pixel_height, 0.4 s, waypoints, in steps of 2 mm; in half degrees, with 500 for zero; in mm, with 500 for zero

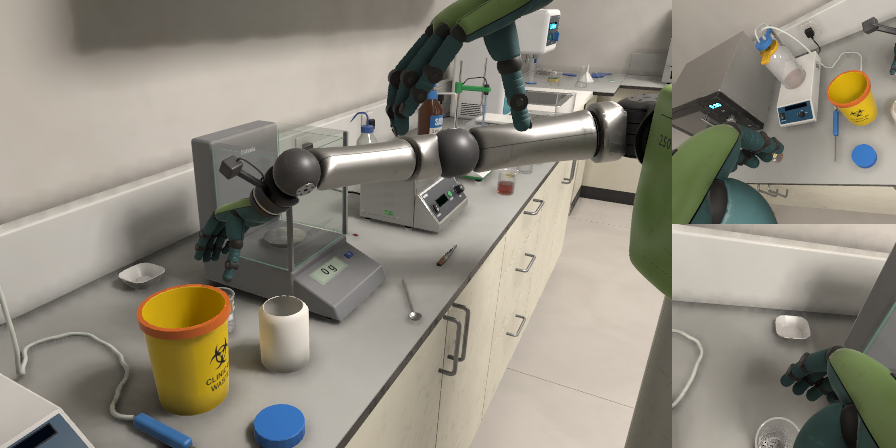R -205 408 817, -36 89 -28, -62 0 79, 80, tips 15 -1 124, 21 94 125, 4 94 125, -12 95 122, -28 96 107. L 119 102 512, 0 100 0, 100 0 1, 96, tips 15 12 123, 21 -106 124, 4 -106 125, -13 -107 122, -28 -104 102. Camera 1448, 0 38 92, 100 0 0

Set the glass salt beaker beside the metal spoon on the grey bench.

R217297483t500500500i500499500m500500500r500500500l500500500
